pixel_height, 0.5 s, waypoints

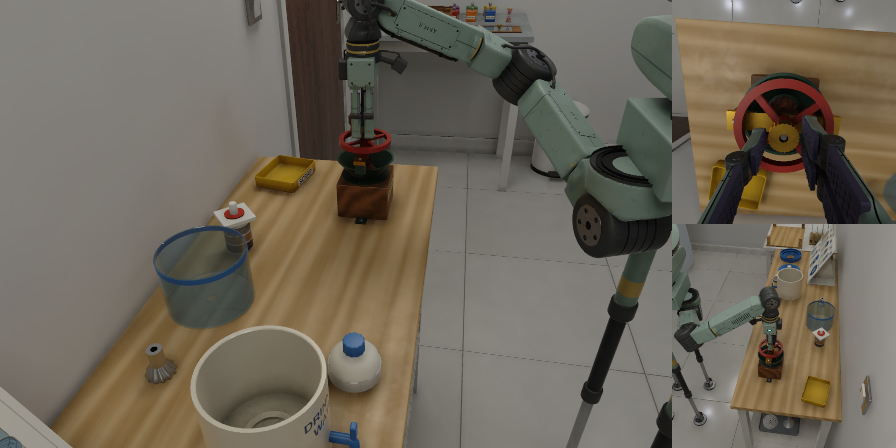R 39 426 1023, 0 100 0, -16 0 -99, 35. Base. Camera 623, -3 55 84, 100 5 0

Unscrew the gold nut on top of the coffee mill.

R363125196500624500500 B500500500
